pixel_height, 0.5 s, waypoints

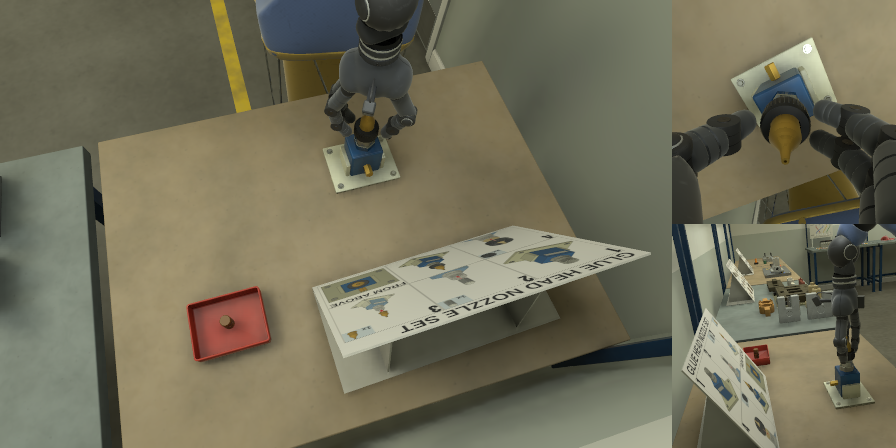R 73 624 451, 0 100 0, -97 0 24, 50, tips 0 -37 176, 15 36 178, -15 36 178. Camera 763, 2 92 38, 100 -2 0

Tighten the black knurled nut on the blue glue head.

R367123140499400499487t500507501i500494501m500494501
